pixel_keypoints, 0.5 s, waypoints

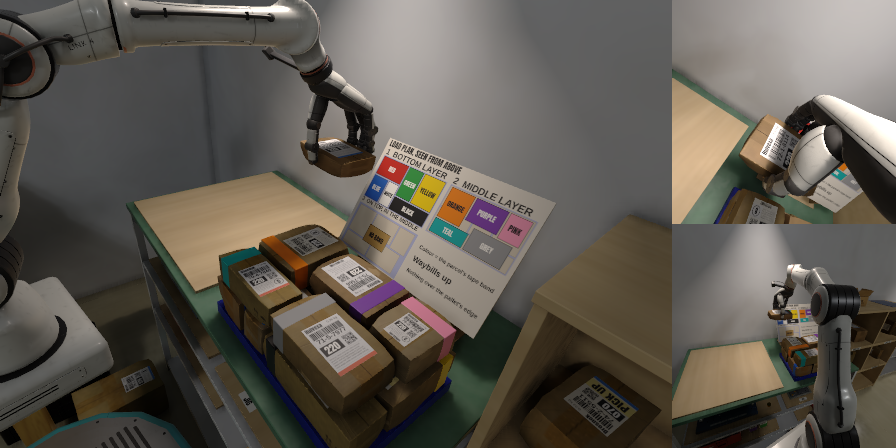R -5 -171 866, -8 86 51, 77 -27 58, 98, tips 22 7 177, 30 127 178, 6 127 178, -18 126 173, -39 126 155. Base. Camera 625, 8 -86 -51

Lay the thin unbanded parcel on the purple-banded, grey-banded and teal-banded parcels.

R500388321474483333514464336t500518500i500490500m500496500r500496500l500501500 B500500500
